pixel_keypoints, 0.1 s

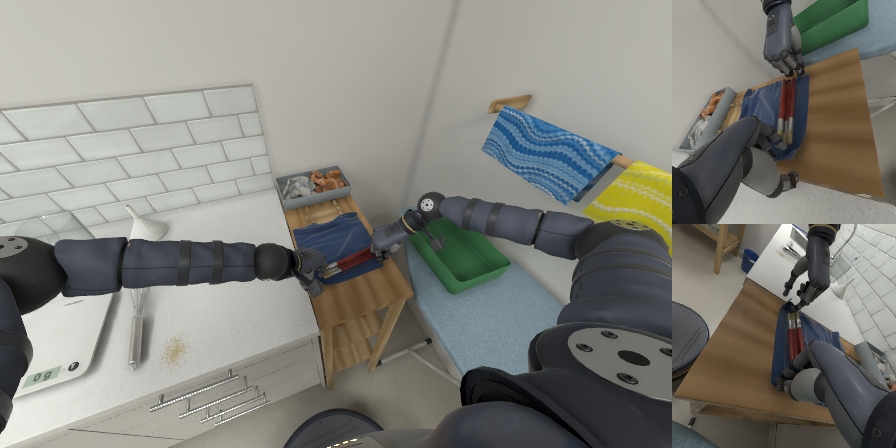R 139 109 713, 0 70 71, -100 6 -6, 0, tips 11 45 124, 17 51 126, 6 44 68, -10 40 60, -21 40 54. L -59 156 649, 0 70 71, -58 58 -57, 22, tips 15 -21 124, 15 -73 125, 6 -43 74, -10 -40 66, -21 -39 59. Base. Head -20 46. Camera 1511, 0 -70 -72

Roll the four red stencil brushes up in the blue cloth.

R551513503548552503541553503t508536481i508464478m500500498r500500499l500501498 L475543501474589505482575497t500498500i499502500m500500500r500500499l499500499 B500500500
